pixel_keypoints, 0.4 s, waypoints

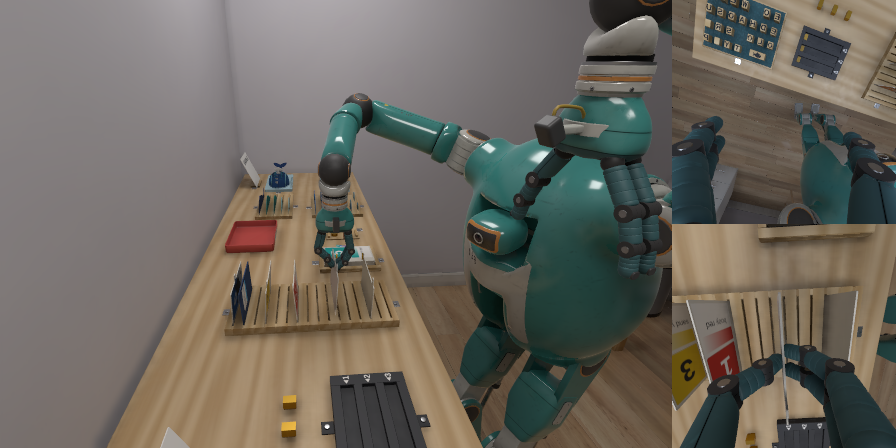R -2 94 914, 1 91 41, 100 -4 8, 0, tips 0 -8 144, 12 6 146, -12 6 146. L 266 8 419, 0 92 40, -34 -38 86, 126, tips 0 75 145, 12 -74 147, -12 -74 147. Base. Camera 580, 0 -92 -40

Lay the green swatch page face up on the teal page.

R497461488t500514493i500490495m500490495 L762348500 B500500500
